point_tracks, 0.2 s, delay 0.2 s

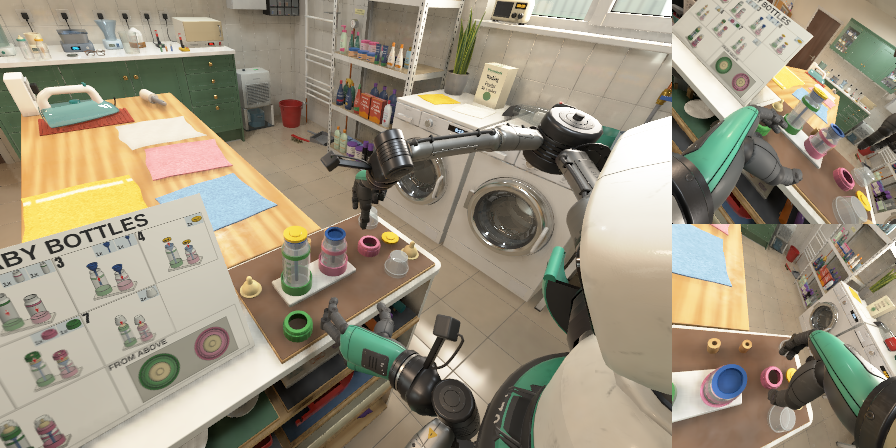R 57 -24 710, -8 79 61, -6 -61 79, 58, tips 14 10 124, 24 83 126, 7 83 125, -10 40 66, -21 39 60. L 39 151 564, -4 -31 95, 100 4 5, 70, tips 15 -4 125, 24 -89 126, 6 -90 126, -10 -40 66, -21 -39 60. Base. Camera 1420, 6 -79 -61
0: (367.7, 164.4, 0.637)
1: (362.5, 222.8, 0.679)
2: (358.2, 202.6, 0.740)
3: (0.014, 0.010, 0.124)
4: (0.024, 0.083, 0.126)
5: (0.007, 0.083, 0.125)
6: (-0.010, 0.040, 0.066)
7: (-0.021, 0.039, 0.060)
10: (365.2, 354.3, 0.450)
11: (381.5, 307.7, 0.566)
12: (331.7, 306.3, 0.562)
13: (0.015, -0.004, 0.125)
14: (0.024, -0.089, 0.126)
15: (0.006, -0.090, 0.126)
16: (-0.010, -0.040, 0.066)
17: (-0.021, -0.039, 0.060)
base: (0.000, 0.000, 0.000)

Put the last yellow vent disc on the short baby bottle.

0: (396.0, 171.1, 0.708)
1: (389.3, 223.5, 0.751)
2: (384.3, 204.9, 0.813)
5: (0.006, 0.082, 0.125)
6: (-0.010, 0.041, 0.066)
10: (365.2, 354.5, 0.450)
11: (381.6, 307.9, 0.567)
12: (331.6, 306.6, 0.562)
